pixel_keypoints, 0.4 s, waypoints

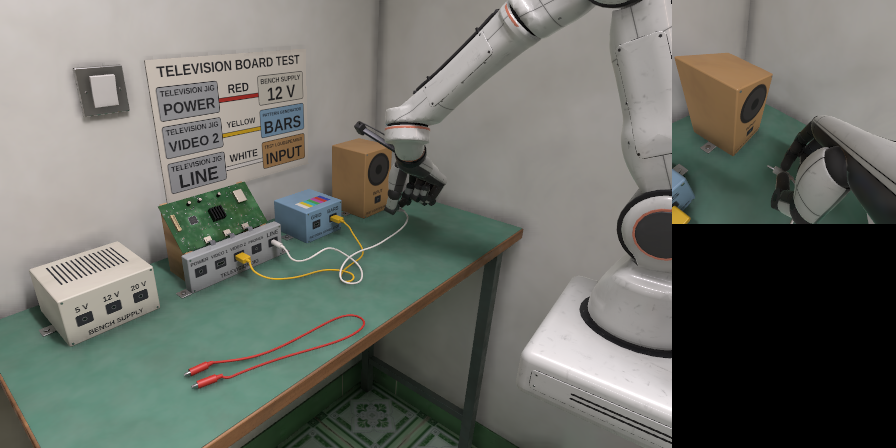R 152 -32 1162, -21 81 54, 63 -31 71, 0, tips 25 52 154, 26 78 157, 9 63 90, -14 61 81, -31 59 74. Base. Camera 508, 0 -91 -41

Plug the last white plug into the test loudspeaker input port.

R572417564557477565562474563t501505498i501497499m500500500r500500500l500500500
